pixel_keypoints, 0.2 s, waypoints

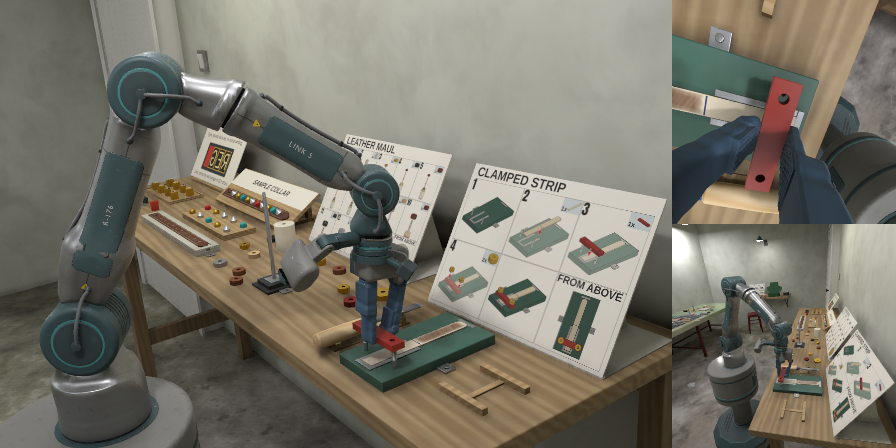R 60 186 1194, 0 97 26, -85 14 -51, 25. Camera 1434, -9 -95 -30

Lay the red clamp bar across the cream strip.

R535562500543659498525666502
